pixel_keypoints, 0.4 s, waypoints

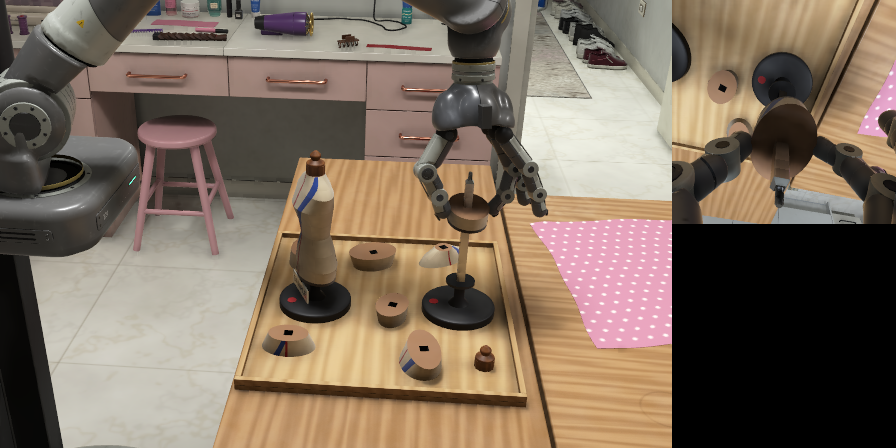R 194 -31 1214, 2 95 30, 99 -7 14, 53, tips 0 -41 176, 30 94 176, 0 35 178, -30 94 176. Camera 722, 1 -89 -46

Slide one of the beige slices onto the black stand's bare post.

R624383545610506519648502518t500514497i500500500m500479494r500500500
